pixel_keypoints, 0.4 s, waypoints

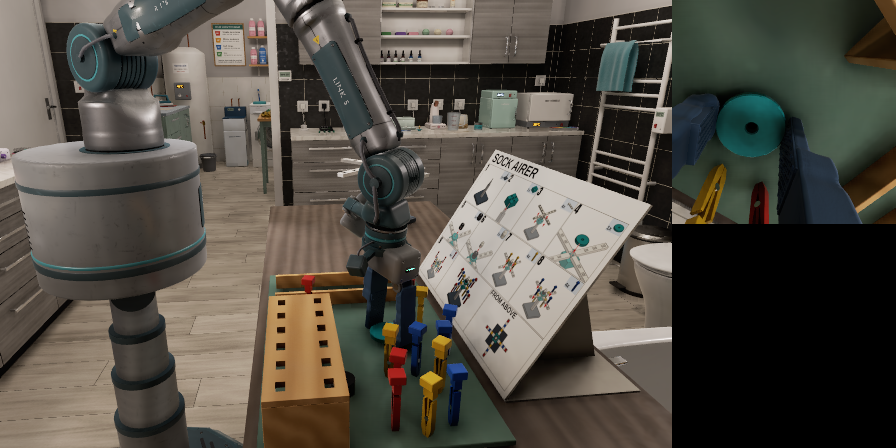R 67 159 762, -5 92 39, -57 -35 75, 54. Base. Camera 413, -1 -95 -31

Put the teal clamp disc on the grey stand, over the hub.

R547518488553632493528604483 B501500500
